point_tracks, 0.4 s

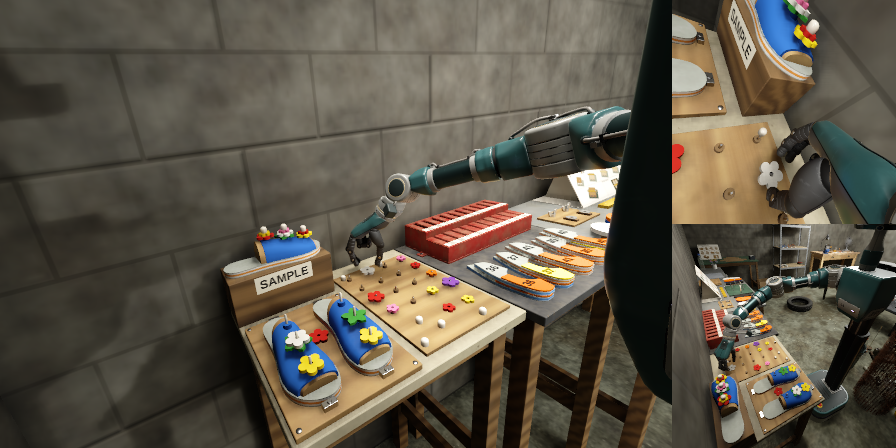R 85 100 842, 11 94 32, -94 0 33, 41, tips 15 19 124, 24 75 126, 6 75 125, -10 40 66, -21 39 60. Base. Camera 419, -10 -94 -32
0: (362.4, 218.2, 0.804)
1: (376.9, 260.0, 0.832)
2: (355.2, 259.1, 0.852)
3: (0.015, 0.019, 0.124)
4: (0.024, 0.075, 0.126)
5: (0.006, 0.075, 0.125)
6: (-0.010, 0.040, 0.066)
7: (-0.021, 0.039, 0.060)
base: (0.000, 0.000, 0.000)

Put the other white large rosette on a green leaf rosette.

0: (362.4, 225.4, 0.809)
1: (376.9, 266.8, 0.837)
2: (355.2, 265.7, 0.857)
4: (0.023, 0.075, 0.126)
5: (0.006, 0.074, 0.125)
